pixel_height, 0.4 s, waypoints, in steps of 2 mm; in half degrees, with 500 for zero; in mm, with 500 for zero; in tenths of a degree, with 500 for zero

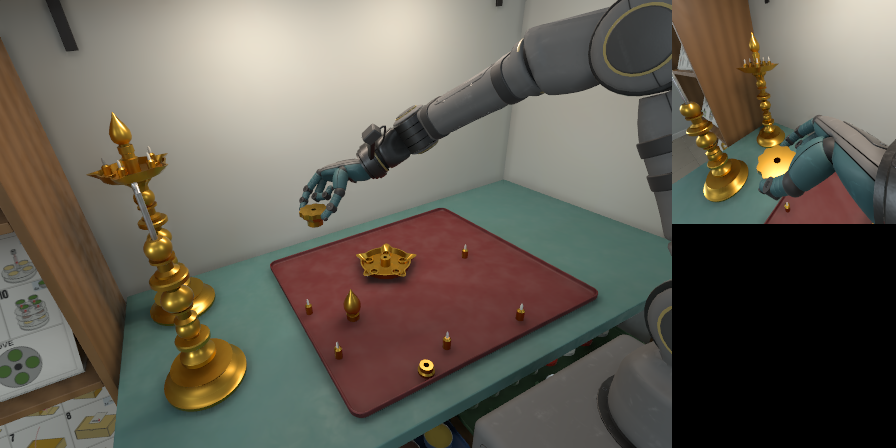R -65 270 571, -55 65 -52, -68 1 73, 31, tips 12 8 105, 13 67 105, 6 37 53. Base. Camera 1378, -5 47 88, 100 10 0

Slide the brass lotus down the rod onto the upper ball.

R223161612501510501485t501512499i501489498m500500500 B500500500
